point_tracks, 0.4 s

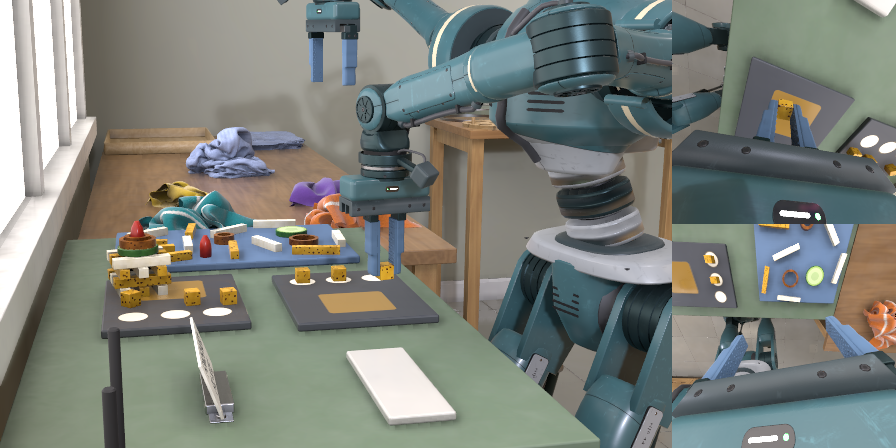R -6 -247 1581, 0 98 20, -45 -18 87, 110. L 64 55 1256, 0 98 20, -94 7 -34, 19. Base. Camera 382, 0 -98 -20
0: (331.3, 2.0, 1.556)
1: (349.3, 77.3, 1.524)
2: (314.7, 73.8, 1.638)
10: (383.9, 174.9, 1.231)
11: (369.8, 265.3, 1.249)
12: (396.7, 262.7, 1.262)
base: (0.000, 0.000, 0.000)

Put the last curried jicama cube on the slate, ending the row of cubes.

0: (331.3, 2.1, 1.557)
1: (349.3, 77.3, 1.524)
2: (314.7, 73.9, 1.638)
10: (376.8, 161.5, 1.332)
11: (364.1, 245.0, 1.352)
12: (388.5, 243.3, 1.362)
